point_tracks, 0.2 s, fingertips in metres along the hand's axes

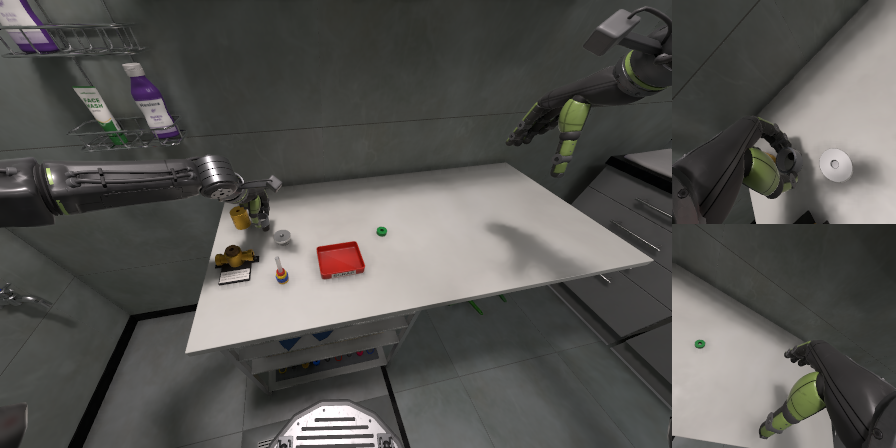R 354 -126 401, 0 73 69, -2 -69 73, 96, tips 15 -12 123, 21 106 124, 4 106 125, -13 107 122, -28 104 102. L -210 -17 628, 0 73 69, 0 69 -73, 33, tips 15 -22 124, 24 -70 125, 7 -70 125, -10 -42 56, -22 -41 51. Camera 492, 0 -72 -69
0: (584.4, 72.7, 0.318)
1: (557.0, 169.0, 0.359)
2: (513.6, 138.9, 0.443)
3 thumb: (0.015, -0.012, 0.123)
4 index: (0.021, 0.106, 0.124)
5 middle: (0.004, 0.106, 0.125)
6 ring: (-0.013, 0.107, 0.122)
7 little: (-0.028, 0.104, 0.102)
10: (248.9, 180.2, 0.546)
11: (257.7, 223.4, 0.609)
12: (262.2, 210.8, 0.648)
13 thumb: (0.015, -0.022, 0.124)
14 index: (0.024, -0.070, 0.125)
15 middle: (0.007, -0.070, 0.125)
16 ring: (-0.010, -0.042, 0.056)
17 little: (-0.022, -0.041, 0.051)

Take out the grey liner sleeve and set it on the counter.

0: (584.5, 72.9, 0.318)
1: (557.1, 169.1, 0.359)
2: (513.7, 139.0, 0.443)
10: (262.8, 177.0, 0.584)
11: (270.4, 216.1, 0.654)
12: (272.9, 207.7, 0.681)
13 thumb: (0.015, -0.032, 0.122)
14 index: (0.023, -0.066, 0.124)
15 middle: (0.006, -0.065, 0.124)
16 ring: (-0.010, -0.042, 0.057)
17 little: (-0.021, -0.042, 0.051)
